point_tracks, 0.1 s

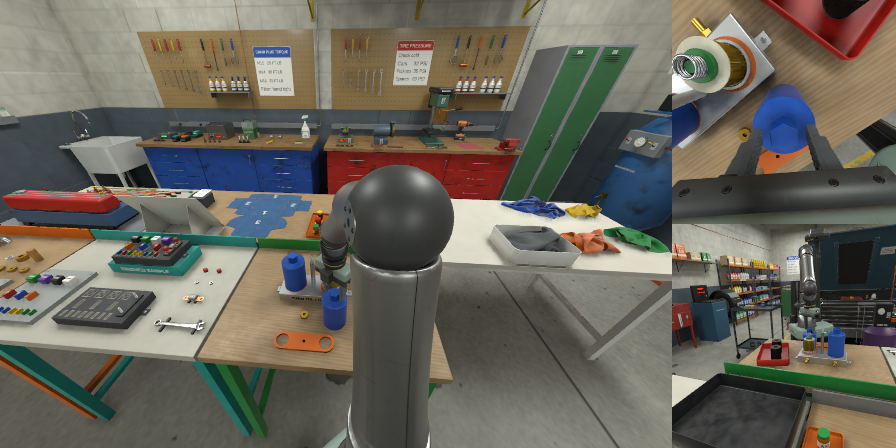R -4 209 692, 0 84 54, 78 34 -52, 50. Base. Camera 695, 0 -84 -55
0: (333.4, 261.5, 0.627)
1: (324.9, 285.1, 0.711)
2: (342.6, 296.3, 0.674)
base: (0.000, 0.000, 0.000)

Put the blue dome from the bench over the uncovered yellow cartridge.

0: (333.5, 263.4, 0.631)
1: (325.0, 286.6, 0.714)
2: (342.6, 297.9, 0.678)
